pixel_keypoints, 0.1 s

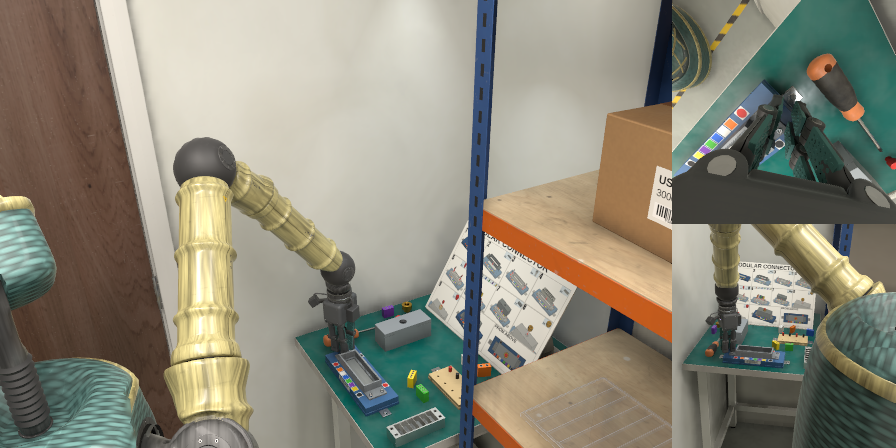R 18 316 1583, 6 90 43, 57 -39 72, 14. Camera 1009, -6 -90 -43

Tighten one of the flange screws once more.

R503622500501685498510672502
